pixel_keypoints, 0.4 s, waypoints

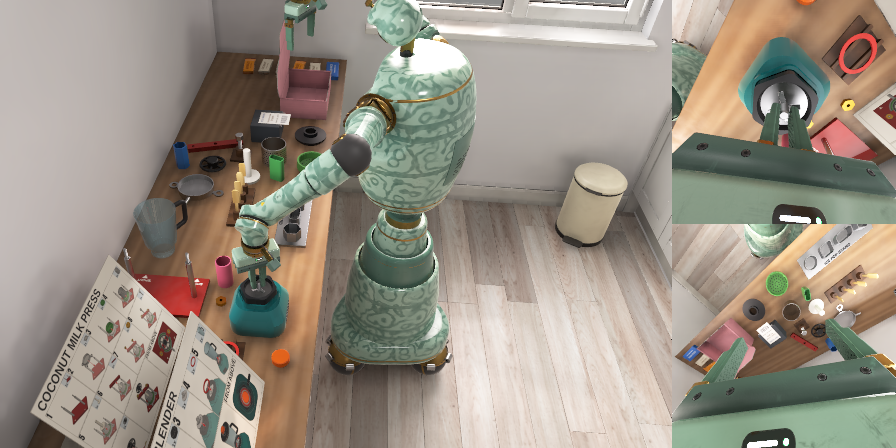R -109 -571 1829, -4 75 66, -48 57 -67, 110. L -203 152 1544, -4 75 66, -91 24 -33, 13. Base. Camera 1285, 4 -75 -66

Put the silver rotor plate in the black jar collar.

R464165500475212500453235500 L419539504418590505426587502 B500500500
